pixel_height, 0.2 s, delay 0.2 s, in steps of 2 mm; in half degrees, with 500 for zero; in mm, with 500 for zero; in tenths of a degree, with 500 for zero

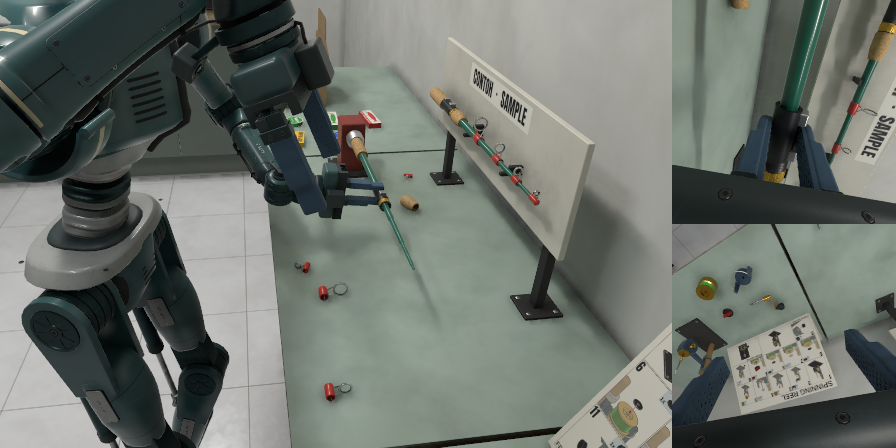R -11 237 491, 38 92 -4, 11 0 99, 110. L 97 573 1072, 98 12 14, 12 -99 1, 24. Base. Camera 1505, 1 52 85, 100 -2 0

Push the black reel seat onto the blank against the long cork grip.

R319168634 L369177466500500500476 B500500500
